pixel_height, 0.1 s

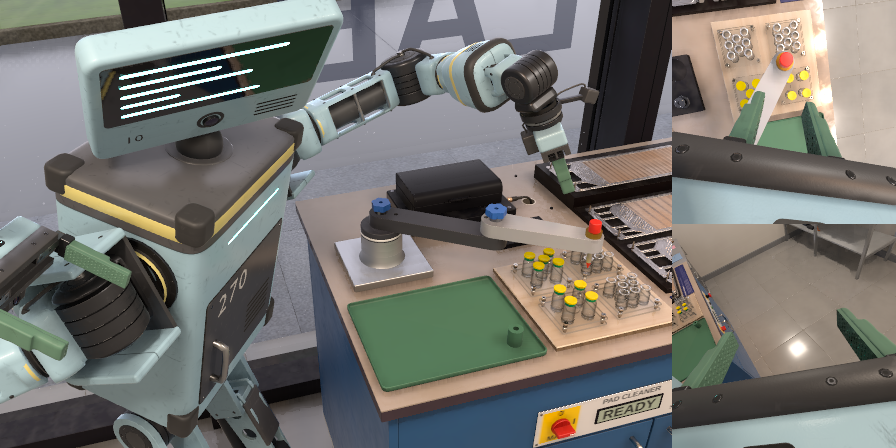R -276 410 523, 88 42 -22, -23 -4 -97, 110. L 385 575 1049, 39 92 -6, -13 -1 -99, 42. Base. Camera 860, -3 52 85, 100 5 0

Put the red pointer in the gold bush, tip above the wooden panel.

R088308449500500500500 L556172297500500501500 B500500500
